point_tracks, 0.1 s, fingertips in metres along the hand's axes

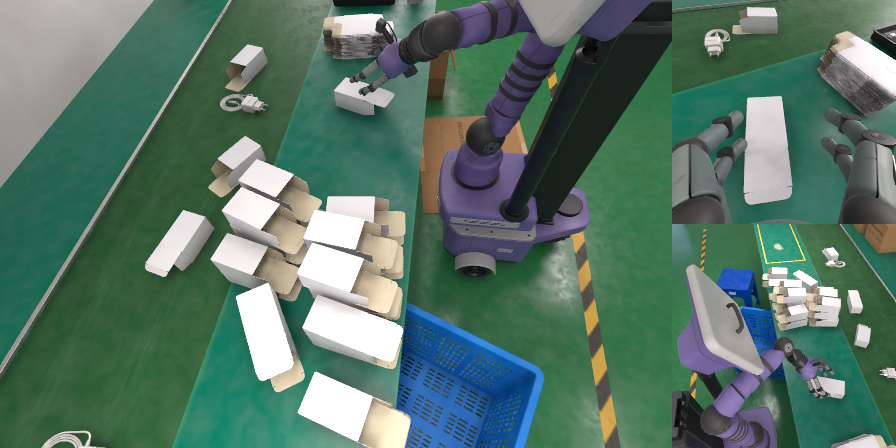R 90 -393 955, -48 -6 88, 60 -75 27, 90, tips 18 -53 147, 18 53 147, -18 53 146, -18 -54 146. Camera 1453, -12 -53 -84
0: (398.9, 55.0, 0.850)
1: (357.2, 84.5, 0.940)
2: (381.9, 57.2, 0.971)
3 thumb: (0.018, -0.053, 0.147)
4 index: (0.018, 0.053, 0.147)
5 middle: (-0.018, 0.053, 0.146)
6 ring: (-0.018, -0.054, 0.146)

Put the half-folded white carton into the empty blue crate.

0: (402.8, 59.0, 0.855)
1: (359.3, 84.9, 0.943)
2: (384.3, 57.7, 0.972)
4 index: (0.018, 0.053, 0.146)
6 ring: (-0.018, -0.053, 0.146)
